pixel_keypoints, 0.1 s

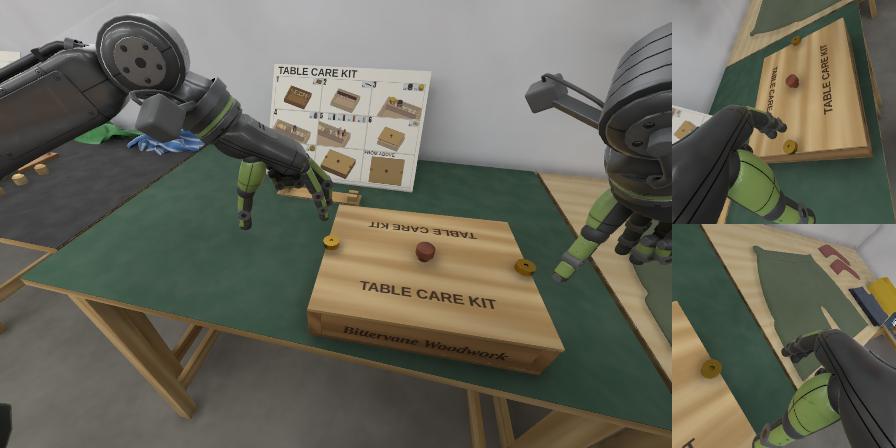R 307 42 334, 1 78 62, 95 -19 23, 94, tips 15 -8 124, 23 101 125, 6 101 126, -10 40 66, -22 39 60. L -71 -13 402, 0 78 63, -96 16 -21, 93, tips 15 7 124, 24 -101 126, 6 -101 125, -10 -41 66, -21 -40 59. Base. Camera 416, 0 -78 -63

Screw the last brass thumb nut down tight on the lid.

R848415464739582456797537486t500500500i500500500m500500500r500500500l500500499 L428359479398500473483475491t500500500i500500500m500500500r500500500l500500500 B500500500
